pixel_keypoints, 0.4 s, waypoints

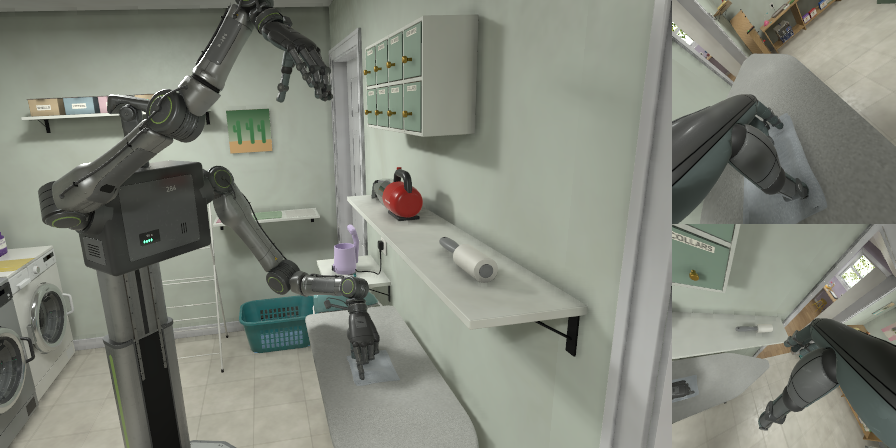R -75 -296 1035, 4 97 26, 81 12 -57, 114, tips 18 -13 147, 25 124 148, 5 125 149, -15 125 145, -33 123 122. L 72 452 1450, 4 97 25, -16 -24 96, 71, tips 20 6 147, 18 -113 150, 8 -52 88, -12 -48 79, -25 -46 71. Camera 1710, -5 -97 -26

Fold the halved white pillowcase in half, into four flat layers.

R463223500 L520654499518695496524716503t501500500i501502500m500500500r500501500l500500500
